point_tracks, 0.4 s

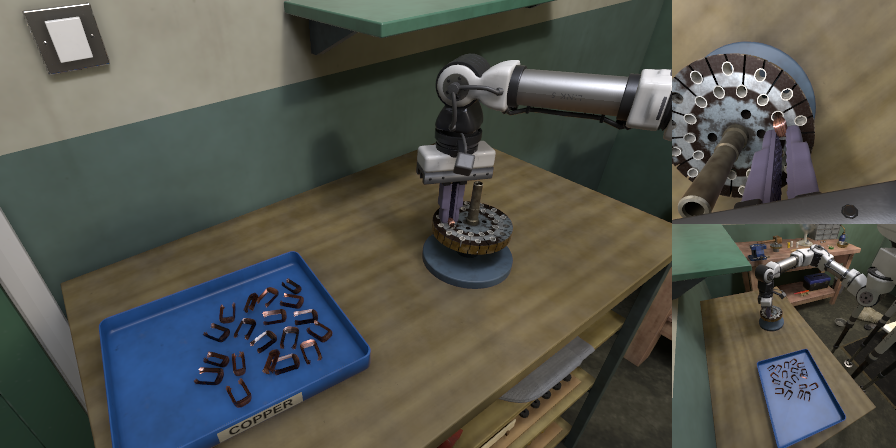R 193 -17 743, 4 84 54, -99 10 -7, 7. Base. Camera 522, -5 -81 -58
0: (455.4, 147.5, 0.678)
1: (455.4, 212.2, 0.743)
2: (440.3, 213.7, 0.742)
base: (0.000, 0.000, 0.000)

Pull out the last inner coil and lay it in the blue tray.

0: (456.1, 130.4, 0.664)
1: (455.1, 198.9, 0.727)
2: (443.5, 200.1, 0.726)
